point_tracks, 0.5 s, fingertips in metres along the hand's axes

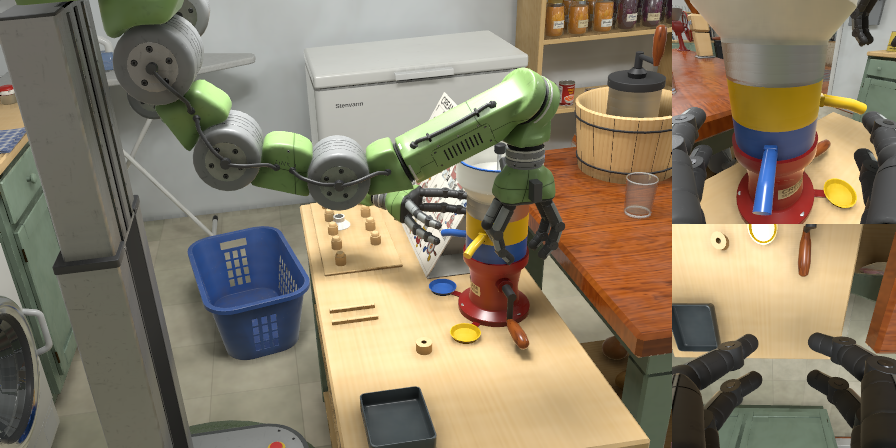R 307 41 1129, 8 91 40, 98 -13 11, 41, tips 18 -29 147, 18 28 146, -18 28 146, -18 -28 146. L 242 -13 1423, 81 30 -50, -58 41 -70, 126, tips 18 74 147, 18 -74 147, -18 -74 147, -18 74 147. Base. Camera 856, -7 -89 -46
0: (523.0, 180.0, 1.081)
1: (503.0, 250.6, 1.125)
2: (538.3, 245.5, 1.132)
3 thumb: (0.018, -0.029, 0.147)
4 index: (0.018, 0.028, 0.146)
5 middle: (-0.018, 0.028, 0.146)
6 ring: (-0.018, -0.028, 0.146)
10: (401.3, 200.3, 1.483)
11: (434.0, 231.3, 1.372)
12: (466.5, 202.9, 1.475)
13 thumb: (0.018, 0.074, 0.147)
14 index: (0.018, -0.074, 0.147)
15 middle: (-0.018, -0.074, 0.147)
16 ring: (-0.018, 0.074, 0.147)
base: (0.000, 0.000, 0.000)

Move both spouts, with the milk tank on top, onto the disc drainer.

0: (523.7, 180.2, 1.082)
1: (503.6, 250.9, 1.126)
2: (539.0, 245.8, 1.133)
4 index: (0.018, 0.029, 0.146)
5 middle: (-0.018, 0.029, 0.146)
6 ring: (-0.018, -0.029, 0.146)
10: (438.3, 202.7, 1.477)
11: (461.1, 237.4, 1.360)
12: (504.5, 211.7, 1.444)
